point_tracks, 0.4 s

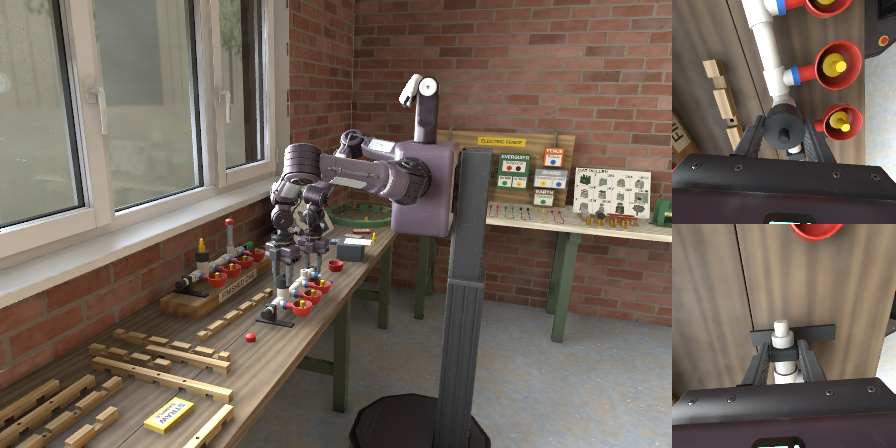R -87 171 1781, -2 96 27, 95 10 -30, 34. L -172 181 1519, -2 96 27, 79 18 -59, 46. Base. Camera 692, 2 -96 -27
0: (312.4, 237.8, 1.749)
1: (305.6, 267.0, 1.789)
2: (318.8, 268.9, 1.773)
10: (281.6, 243.7, 1.487)
11: (289.4, 281.5, 1.500)
12: (274.7, 276.4, 1.538)
base: (0.000, 0.000, 0.000)

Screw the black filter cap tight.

0: (312.4, 237.8, 1.748)
1: (309.7, 267.6, 1.783)
2: (314.7, 268.3, 1.777)
10: (281.6, 244.0, 1.487)
11: (285.9, 282.1, 1.496)
12: (278.3, 276.3, 1.542)
